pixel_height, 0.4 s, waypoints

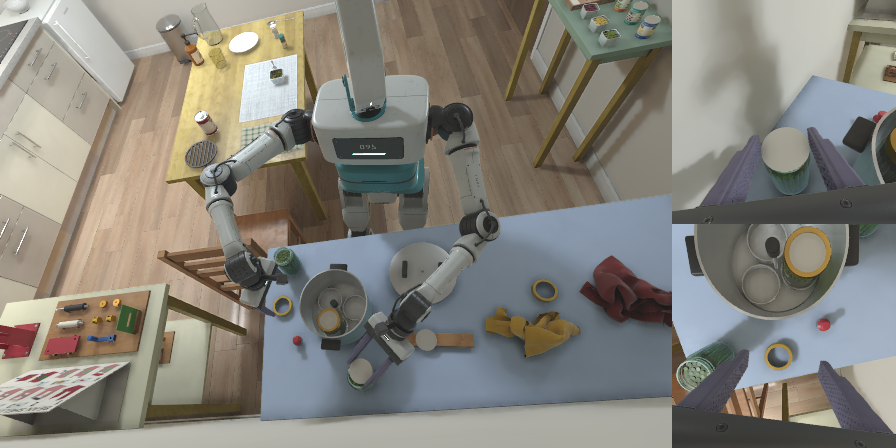R -368 957 280, 0 100 0, -31 -1 -95, 94. L -123 1002 73, -62 60 -50, -63 -1 77, 64. Base. Camera 1161, -17 87 47, 98 19 0

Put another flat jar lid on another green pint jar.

R276297166501448500500 L360369160500500500494 B500500500
